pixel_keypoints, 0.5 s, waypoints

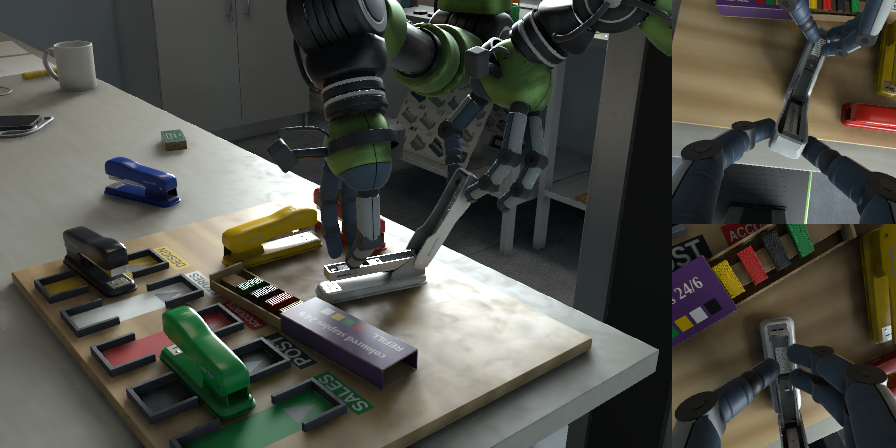R 14 25 801, -5 84 53, -35 -52 78, 6, tips 0 -12 145, 12 11 147, -12 11 147. L 143 -44 826, -34 93 17, -63 -36 69, 32, tips 0 21 143, 12 -14 149, -12 -41 147. Camera 1160, -1 -92 -40

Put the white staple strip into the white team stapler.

R521343487t500500500i500500500m500500500 L676275500620429494646445507t500492497i500512496m500500500
